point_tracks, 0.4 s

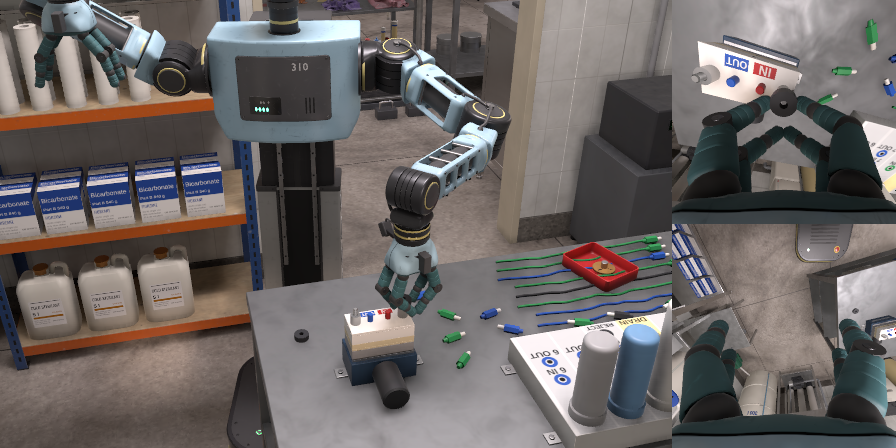R -449 -259 1298, 2 86 50, 100 0 -4, 112, tips 19 -66 131, 19 66 131, -19 66 131, -19 -66 131. L 127 138 1273, 3 87 50, 88 -26 40, 21, tips 18 18 130, 19 -19 131, -19 -7 127, -19 6 127. Base. Camera 908, -2 -86 -50
0: (65.3, 6.6, 1.238)
1: (42.4, 76.0, 1.301)
2: (116.2, 75.4, 1.296)
3: (0.019, -0.066, 0.131)
4: (0.019, 0.066, 0.131)
5: (-0.019, 0.066, 0.131)
6: (-0.019, -0.066, 0.131)
10: (410.4, 243.7, 1.213)
11: (418.4, 299.5, 1.281)
12: (398.6, 306.6, 1.265)
13: (0.018, 0.018, 0.130)
14: (0.019, -0.019, 0.131)
15: (-0.019, -0.007, 0.127)
16: (-0.019, 0.006, 0.127)
base: (0.000, 0.000, 0.000)

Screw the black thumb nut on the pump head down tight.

0: (65.4, 6.6, 1.238)
1: (42.4, 75.9, 1.301)
2: (116.3, 75.3, 1.296)
10: (401.6, 244.4, 1.212)
11: (407.1, 305.0, 1.268)
12: (392.7, 302.3, 1.276)
13: (0.018, 0.004, 0.125)
14: (0.019, 0.004, 0.121)
15: (-0.019, 0.004, 0.121)
16: (-0.019, -0.005, 0.121)
